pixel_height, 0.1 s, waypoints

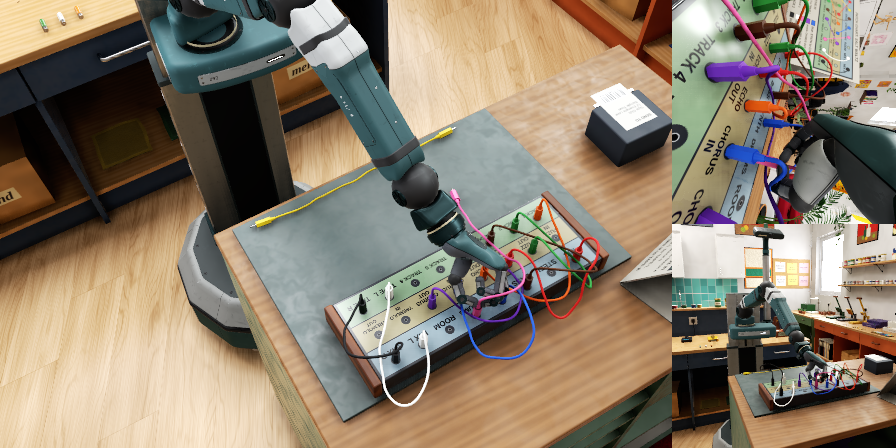R 163 1051 562, -6 71 -70, 99 -1 -10, 0, tips 16 36 106, 19 53 108, 7 44 66. Base. Camera 1147, -6 81 58, 100 7 0

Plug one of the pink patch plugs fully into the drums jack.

R478309093501500501500t505519488i504482487m500500500 B500500500
